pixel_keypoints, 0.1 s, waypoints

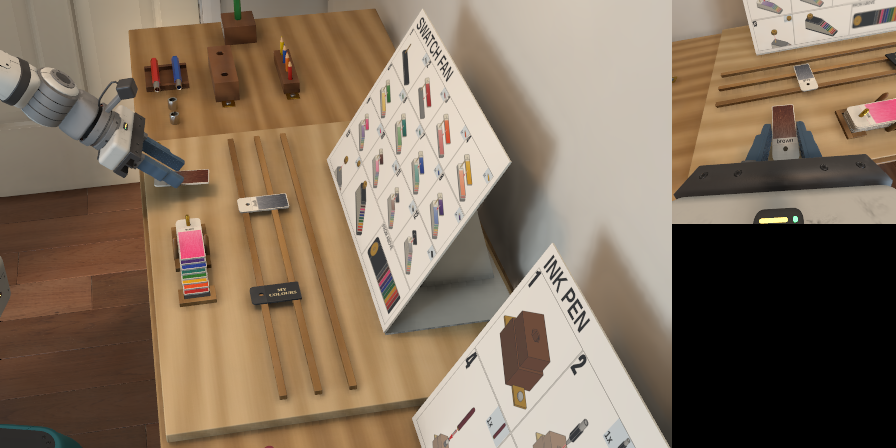R -254 -83 1647, 76 47 45, 8 62 -78, 35. Camera 1003, 0 -79 -61

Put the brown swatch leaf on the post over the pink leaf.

R275360500342411493338435497
